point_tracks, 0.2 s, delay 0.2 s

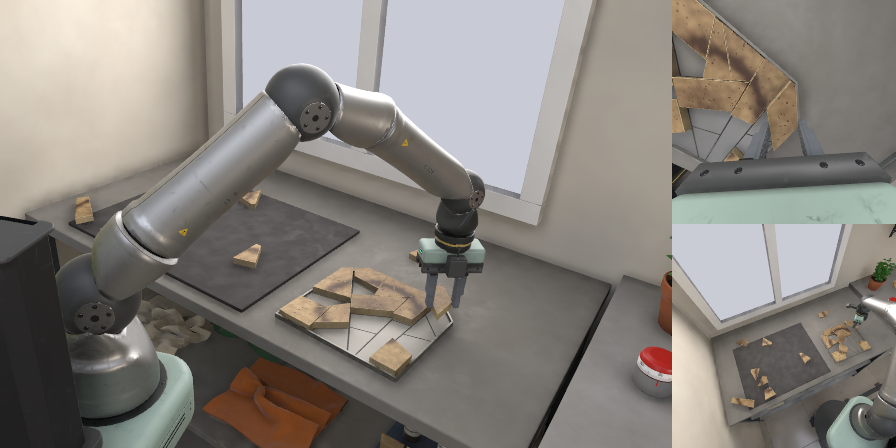R 199 142 1114, -7 89 46, 99 0 13, 39. Base. Camera 685, 6 -88 -46
0: (451.5, 243.2, 1.059)
1: (426.2, 299.4, 1.110)
2: (456.7, 299.0, 1.118)
base: (0.000, 0.000, 0.000)

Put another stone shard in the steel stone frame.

0: (451.8, 249.6, 1.062)
1: (436.6, 305.1, 1.116)
2: (447.0, 304.9, 1.119)
